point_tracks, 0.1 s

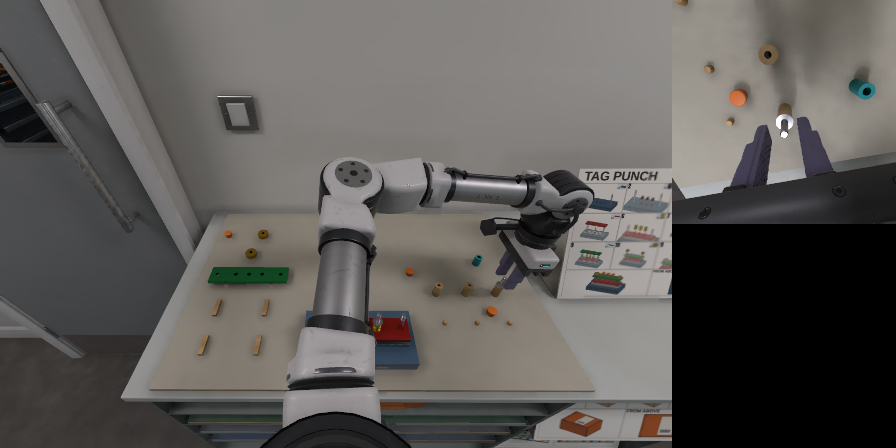R 377 118 614, -1 75 66, 0 -66 75, 28. Base. Head 0 42. Camera 1454, 0 -74 -67
0: (531.0, 237.6, 0.535)
1: (510.3, 285.3, 0.596)
2: (500.4, 267.9, 0.632)
base: (0.000, 0.000, 0.000)
head: (-0.001, 0.734)

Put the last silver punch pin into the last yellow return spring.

0: (528.0, 241.9, 0.543)
1: (507.9, 288.6, 0.605)
2: (498.3, 271.2, 0.640)
head: (-0.002, 0.736)
